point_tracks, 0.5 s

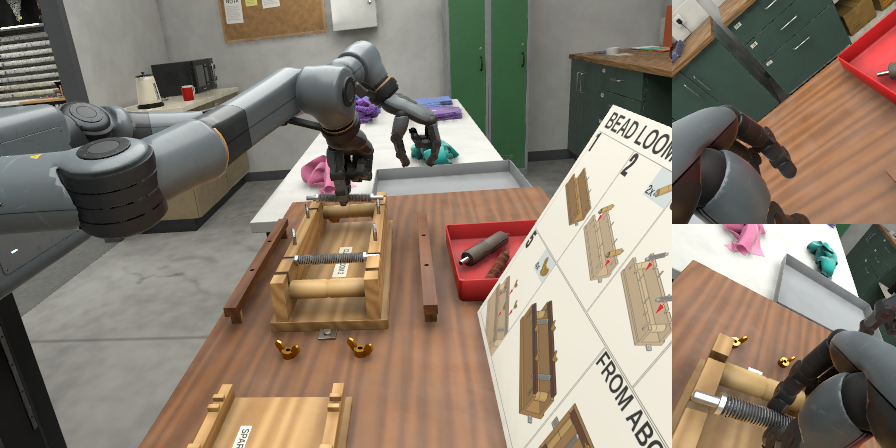R 20 -53 941, 4 94 34, 38 -33 86, 3, tips 17 31 123, 24 57 125, 6 45 63, -14 43 56. L 165 -131 1045, 10 93 34, -99 5 15, 18, tips 17 -22 123, 26 -70 125, 6 -43 75, -13 -40 66. Camera 370, -10 -93 -34
0: (343.8, 127.1, 0.900)
1: (343.6, 195.3, 0.931)
2: (348.2, 191.8, 0.951)
3: (0.017, 0.031, 0.123)
4: (0.024, 0.057, 0.125)
5: (0.006, 0.045, 0.063)
6: (-0.014, 0.043, 0.056)
10: (414.1, 97.1, 1.004)
11: (407.7, 158.5, 1.048)
12: (426.9, 157.1, 1.042)
13: (0.017, -0.022, 0.123)
14: (0.026, -0.070, 0.125)
15: (0.006, -0.043, 0.075)
16: (-0.013, -0.040, 0.066)

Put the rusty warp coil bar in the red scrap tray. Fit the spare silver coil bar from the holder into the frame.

0: (345.7, 133.8, 0.907)
1: (345.6, 201.1, 0.939)
2: (349.5, 197.9, 0.956)
3: (0.020, 0.045, 0.120)
4: (0.023, 0.043, 0.119)
5: (0.006, 0.045, 0.064)
10: (413.8, 96.9, 1.004)
11: (407.4, 158.3, 1.048)
12: (426.6, 156.9, 1.042)
14: (0.025, -0.070, 0.125)
15: (0.006, -0.044, 0.074)
16: (-0.013, -0.040, 0.067)
